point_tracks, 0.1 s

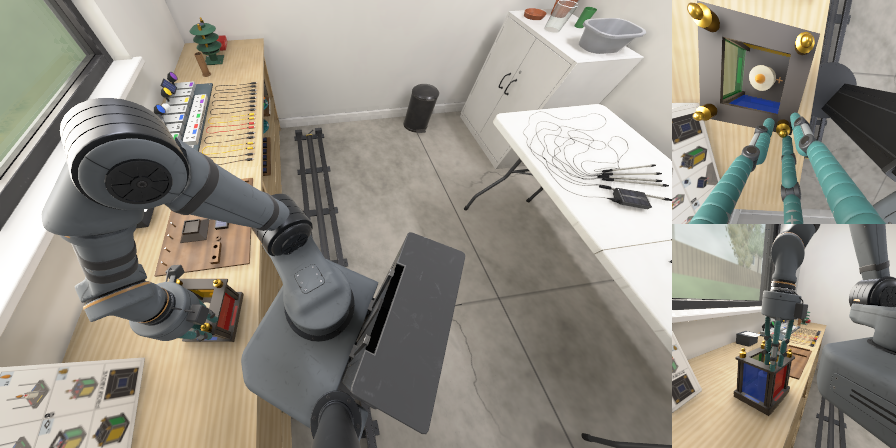R -331 261 619, 0 54 84, 57 -69 44, 31. Base. Camera 838, 0 -53 -85
0: (179.2, 315.5, 0.518)
1: (196.3, 334.8, 0.608)
2: (212.6, 317.1, 0.630)
base: (0.000, 0.000, 0.000)

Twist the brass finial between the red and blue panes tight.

0: (178.3, 315.5, 0.518)
1: (200.1, 336.8, 0.605)
2: (208.1, 315.3, 0.633)
